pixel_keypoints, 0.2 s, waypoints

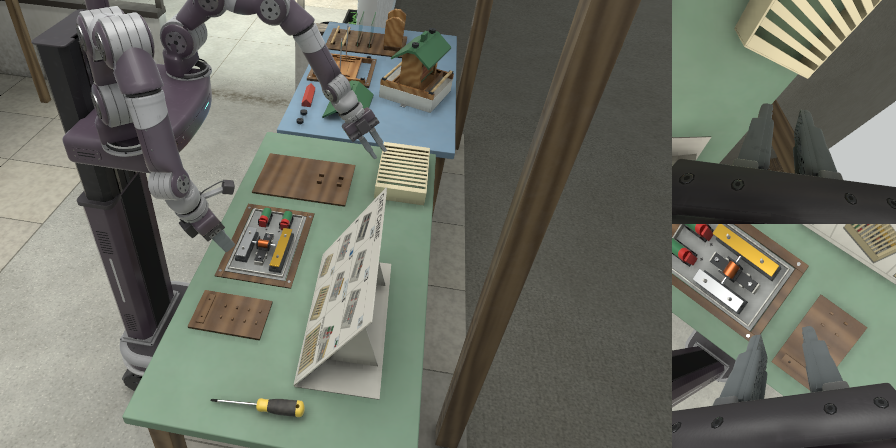R -263 35 1254, 31 52 80, 58 56 -59, 38. L 124 -216 1600, 55 74 39, 81 -58 -6, 25. Base. Camera 1074, 5 -75 -66

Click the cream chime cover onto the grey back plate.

R359482496380514496391535496 L525337504551376513541391502 B500500500
